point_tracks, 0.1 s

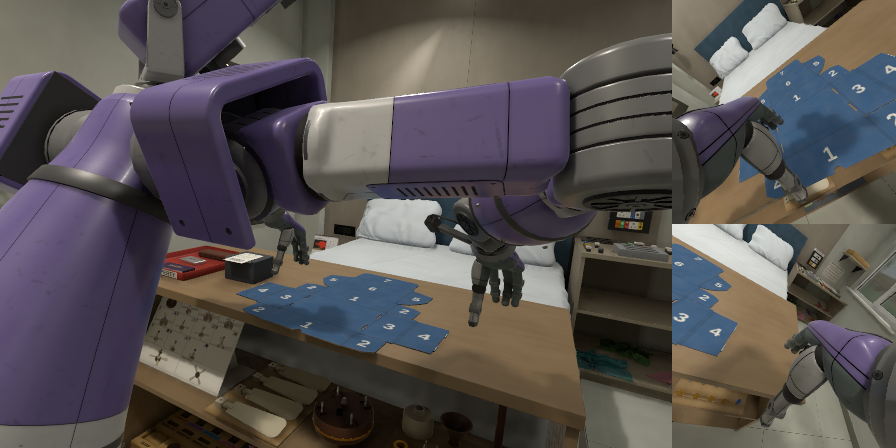R 267 148 669, -2 97 25, 68 -17 72, 96, tips 15 -12 123, 21 106 124, 4 106 125, -13 107 122. L -109 98 916, -6 99 15, -50 10 -86, 96, tips 15 12 123, 21 -106 124, 4 -106 125, -12 -107 122. Base. Camera 1192, 6 -99 -15
0: (495.4, 241.9, 0.639)
1: (472.8, 318.5, 0.628)
2: (498.6, 296.8, 0.711)
3: (0.015, -0.012, 0.123)
4: (0.021, 0.106, 0.124)
5: (0.004, 0.106, 0.125)
6: (-0.013, 0.107, 0.122)
10: (291.7, 214.3, 0.898)
11: (274.5, 268.6, 0.866)
12: (303.6, 259.2, 0.966)
13: (0.015, 0.012, 0.123)
14: (0.021, -0.106, 0.124)
15: (0.004, -0.106, 0.125)
16: (-0.012, -0.107, 0.122)
base: (0.000, 0.000, 0.000)

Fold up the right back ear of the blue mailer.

0: (501.4, 248.8, 0.669)
1: (476.6, 320.8, 0.659)
2: (503.0, 301.7, 0.740)
10: (291.8, 214.2, 0.898)
11: (274.6, 268.5, 0.866)
12: (303.6, 259.1, 0.966)
